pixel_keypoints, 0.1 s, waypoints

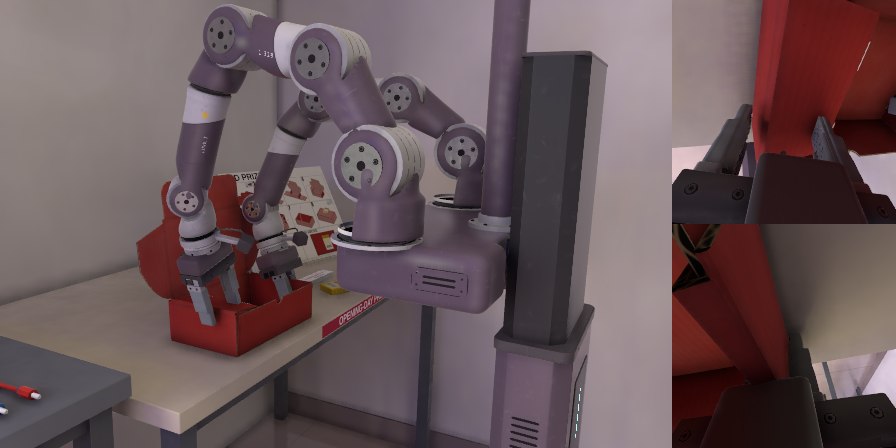R -93 176 1288, 32 95 -1, 50 -16 85, 13. L -212 153 1082, 17 90 39, 48 -42 77, 63. Base. Camera 435, 2 -98 -18

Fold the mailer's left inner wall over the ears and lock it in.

R437544501455622502460618496 L373549521402627500377653506 B500500500
